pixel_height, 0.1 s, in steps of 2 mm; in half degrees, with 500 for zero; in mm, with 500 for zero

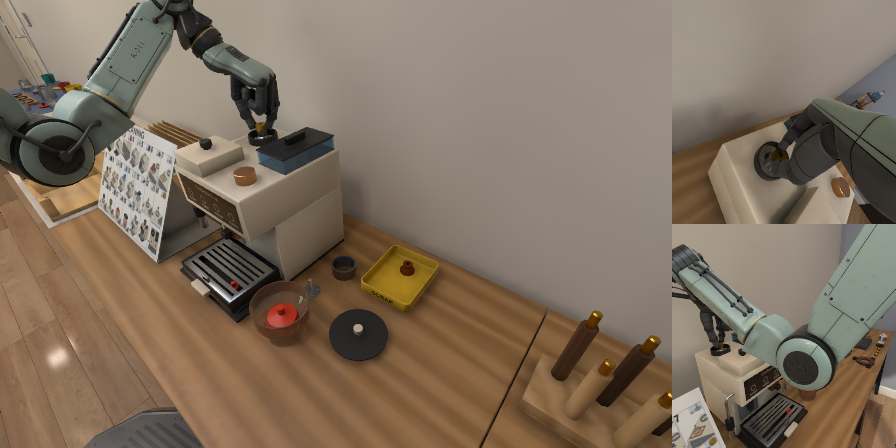R -183 261 739, 0 100 0, 98 0 -18, 10, tips 19 34 149, 21 72 150, 8 54 76, -14 52 67. Camera 1309, -3 60 80, 100 6 0

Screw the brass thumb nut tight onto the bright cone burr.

R260121523500500500490t502511497i501491497m500500500r500500500
